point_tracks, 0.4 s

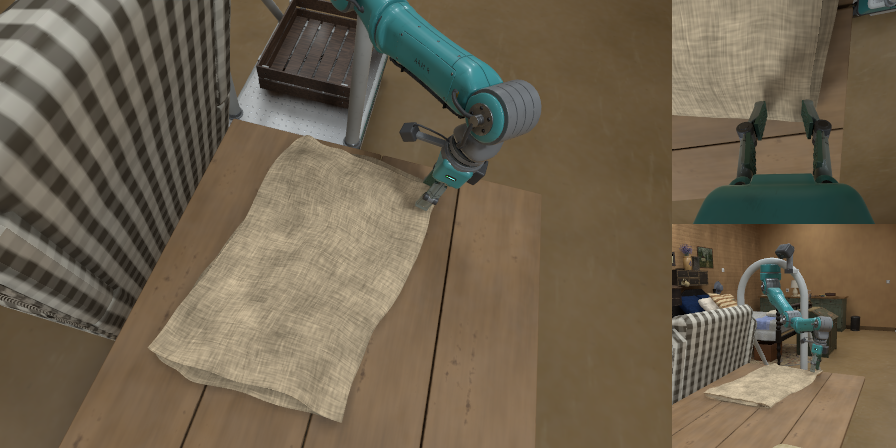R 176 -62 711, -20 38 90, 38 -82 43, 45. Camera 1463, 4 -45 -89
0: (458.5, 156.9, 0.603)
1: (422.1, 204.2, 0.697)
2: (431.5, 177.6, 0.725)

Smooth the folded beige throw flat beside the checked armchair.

0: (453.1, 165.7, 0.624)
1: (418.7, 210.6, 0.719)
2: (427.8, 184.5, 0.747)
